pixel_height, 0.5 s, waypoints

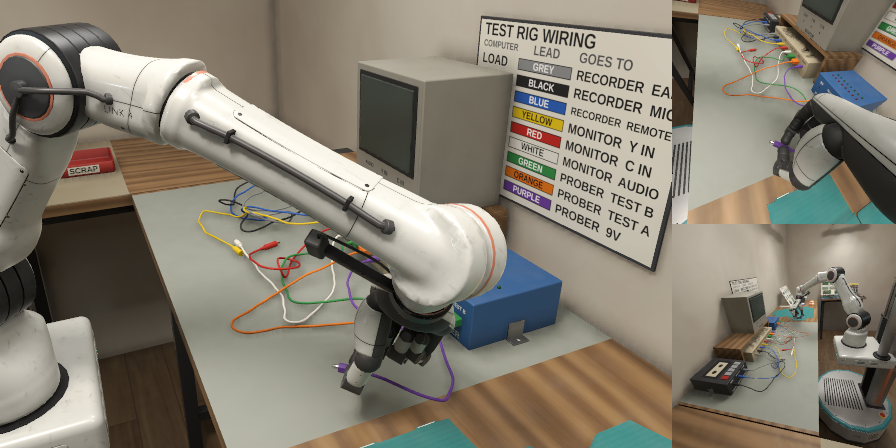R 22 472 595, -36 93 2, 27 8 96, 0, tips 25 53 154, 26 78 156, 9 64 88, -14 60 80, -31 59 72. Base. Camera 519, 0 40 92, 100 0 0

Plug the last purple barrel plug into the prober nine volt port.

R360351059458535524500t503519490i504483489m500499500r499501499l501500500 B500500500
